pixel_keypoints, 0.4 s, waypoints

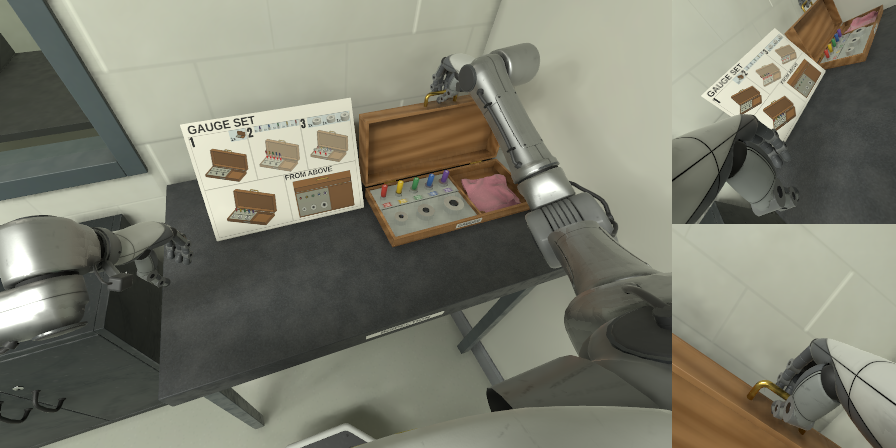R 277 -350 830, -13 29 95, -28 -93 24, 8, tips 16 37 134, 25 61 136, 6 62 135, -11 62 132. L -315 88 600, 0 64 77, -29 73 -61, 36, tips 14 -24 134, 25 -77 135, 6 -77 136, -11 -77 131. Base. Head -18 50. Camera 670, 0 -64 -77

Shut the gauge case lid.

R624252500602309501600300499t501505501i500495500m500493500r500497499 L309508500330582503346551497t500500500i500499501m500500500 B500500500
